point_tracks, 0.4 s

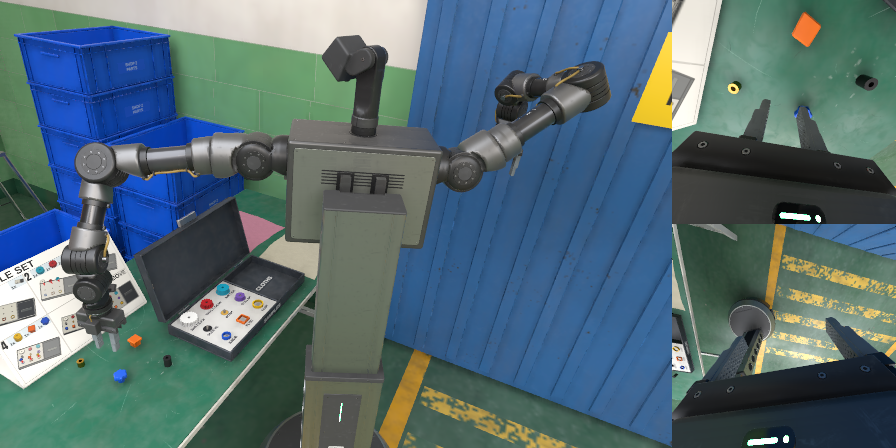R 532 -179 1497, -8 87 49, 100 6 6, 110. L -631 333 1234, -7 87 49, 98 15 -12, 38. Base. Camera 1845, 8 -86 -50
0: (503.2, 135.1, 1.438)
1: (474.6, 168.2, 1.493)
2: (512.4, 170.9, 1.501)
10: (98.6, 310.2, 1.175)
11: (116.4, 345.5, 1.231)
12: (97.2, 341.6, 1.238)
base: (0.000, 0.000, 0.000)

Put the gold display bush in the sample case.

10: (68.4, 313.7, 1.188)
11: (87.0, 348.7, 1.243)
12: (68.1, 344.7, 1.251)
